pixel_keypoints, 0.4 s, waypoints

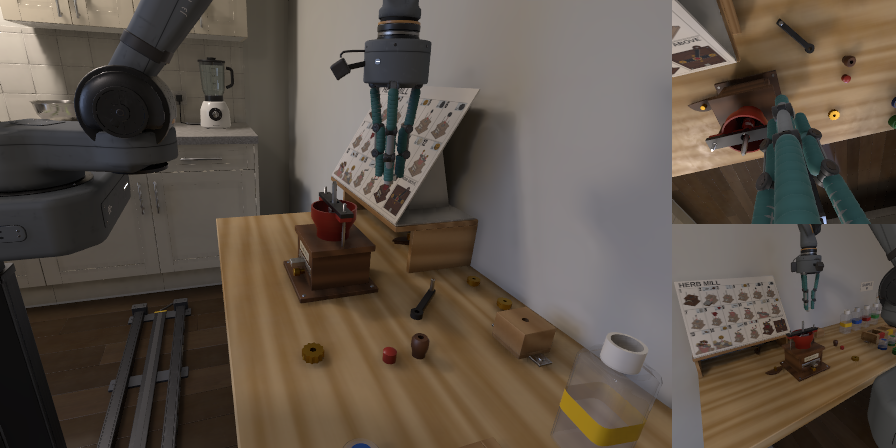R 91 -91 642, -1 93 36, 76 24 -61, 22. Base. Camera 381, 4 -93 -36

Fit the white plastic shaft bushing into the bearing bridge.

R507297583500399566509401588
